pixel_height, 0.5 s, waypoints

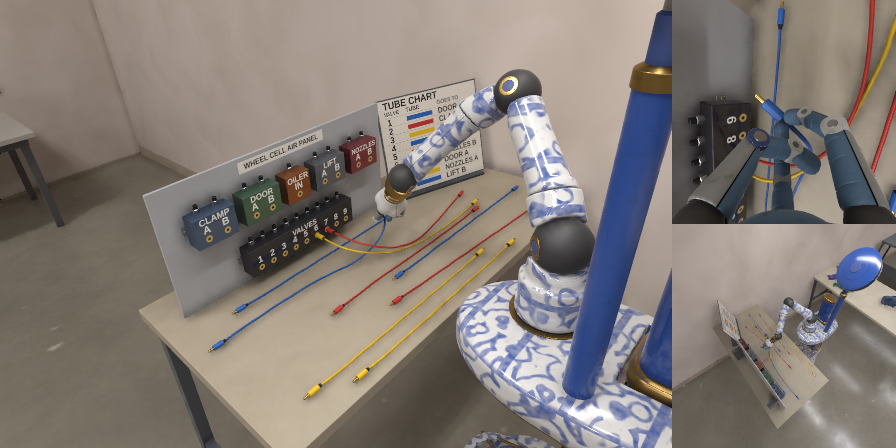R 83 705 1217, -16 77 62, 19 64 -74, 14, tips 0 28 101, 11 2 144, -6 0 141. Base. Camera 814, -5 51 86, 100 9 0

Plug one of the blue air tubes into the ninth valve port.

R374216107497450499486t500500500i486498492m513500492 B500500500
